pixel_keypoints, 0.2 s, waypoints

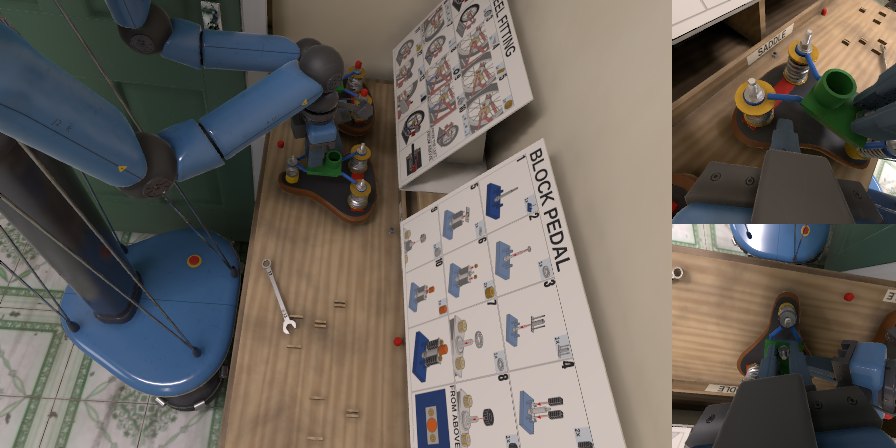R -46 -139 946, -10 52 85, -28 -83 47, 18. L 4 -145 1030, 28 92 27, -88 36 -32, 0. Base. Camera 865, 11 -52 -85

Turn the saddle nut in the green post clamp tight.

R481335501478403505475392496 L486324502495406502506401504 B500500500
